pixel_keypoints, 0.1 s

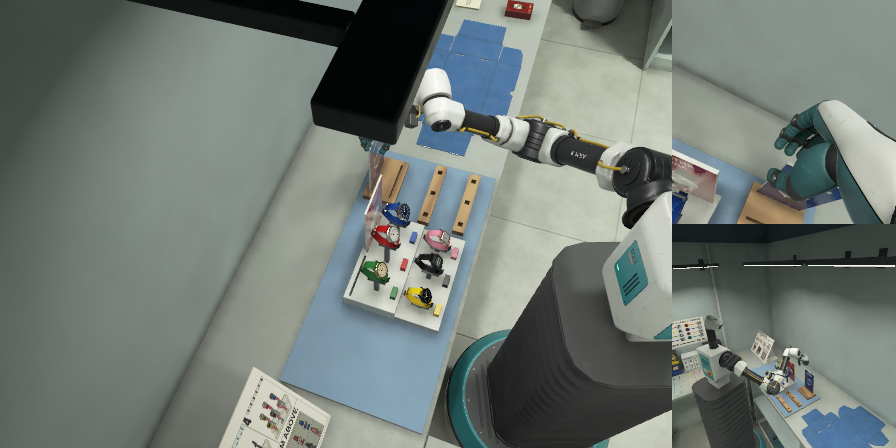R 97 -191 1385, -8 67 74, -94 -30 18, 23, tips 15 28 125, 21 65 125, 4 66 125, -13 67 122, -27 69 110. Base. Camera 1397, -7 -49 -87

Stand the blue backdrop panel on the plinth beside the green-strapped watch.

R545305523548368521530360522t500500500i500500500m500500500r500500500l500500500 B500500500
